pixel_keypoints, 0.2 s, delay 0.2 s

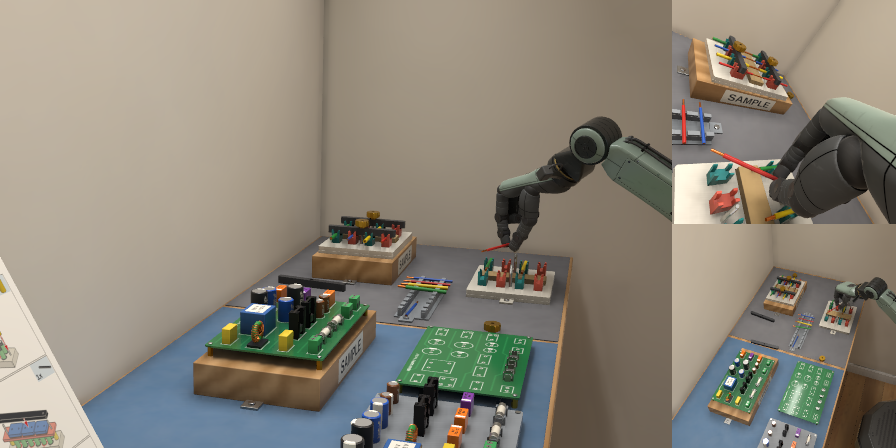R 331 31 1692, -13 94 33, -54 -34 77, 0, tips 19 47 148, 22 66 149, 8 53 76, -14 51 68. Base. Camera 1320, 2 -98 -21

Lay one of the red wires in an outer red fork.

R708428526699520523687513523t502512496i502489496m500500500r500500500 B500500500
